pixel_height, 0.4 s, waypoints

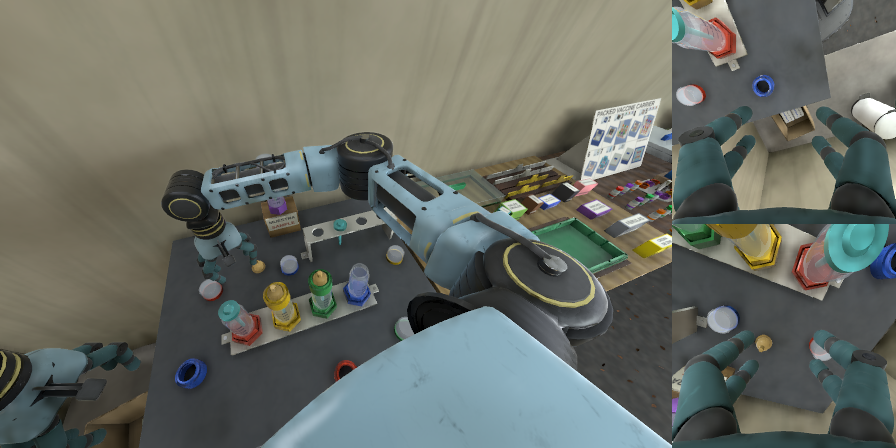R -247 478 283, 1 100 -1, -78 0 -63, 61, tips 19 -38 131, 19 39 131, -19 38 131, -19 -38 131. L -338 410 22, 0 100 0, 0 0 -100, 66, tips 19 41 131, 19 -41 131, -19 -41 131, -19 41 131. Base. Camera 630, 0 76 65, 100 0 0

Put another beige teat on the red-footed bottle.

R248249078502500501499t500500500i500500500m500500500r500500500 L101397221500500500501i500500501m500500500r500500500 B500500500
